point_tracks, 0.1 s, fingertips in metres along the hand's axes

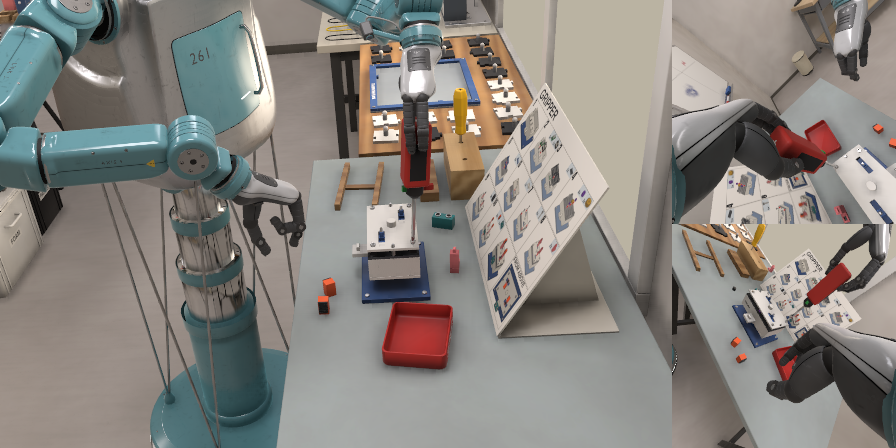R -86 29 1158, 9 86 51, 91 -28 30, 17, tips 15 24 124, 15 69 125, 7 44 74. L 126 -135 1186, 9 86 51, 4 -51 86, 37, tips 17 -20 124, 24 -73 126, 6 -71 125. Base. Camera 1599, -9 -86 -51
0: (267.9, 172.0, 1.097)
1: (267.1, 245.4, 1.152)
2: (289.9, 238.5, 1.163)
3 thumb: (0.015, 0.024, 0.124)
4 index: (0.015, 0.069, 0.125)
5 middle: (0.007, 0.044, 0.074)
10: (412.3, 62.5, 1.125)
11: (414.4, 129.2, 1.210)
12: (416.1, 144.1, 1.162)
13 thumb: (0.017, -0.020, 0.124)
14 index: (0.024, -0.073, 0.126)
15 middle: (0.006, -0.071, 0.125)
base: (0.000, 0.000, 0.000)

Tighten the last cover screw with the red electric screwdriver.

0: (268.2, 172.2, 1.096)
1: (267.3, 245.7, 1.152)
2: (290.3, 238.7, 1.163)
10: (412.7, 66.7, 1.129)
11: (414.9, 134.6, 1.208)
12: (416.1, 145.8, 1.172)
13 thumb: (0.018, -0.044, 0.118)
14 index: (0.023, -0.060, 0.123)
15 middle: (0.006, -0.062, 0.122)
